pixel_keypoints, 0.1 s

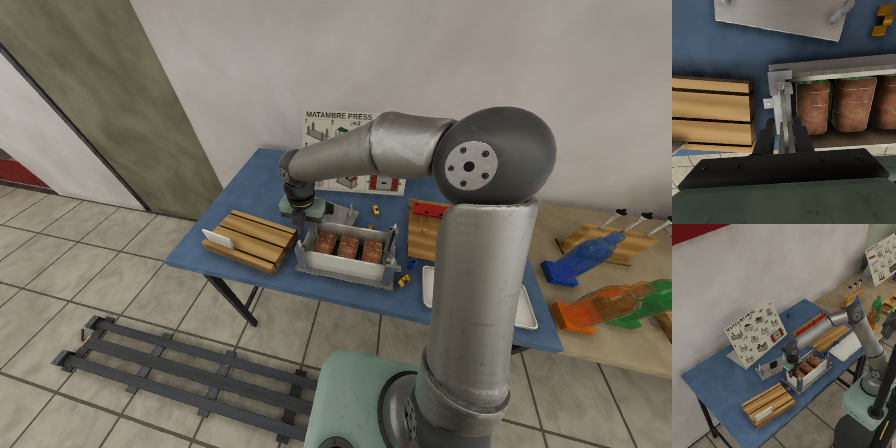R -87 21 660, 0 65 76, 98 16 -14, 24. Base. Head 12 50. Camera 1449, 0 -65 -76

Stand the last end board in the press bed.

R460447445456494452475497454 B500500500
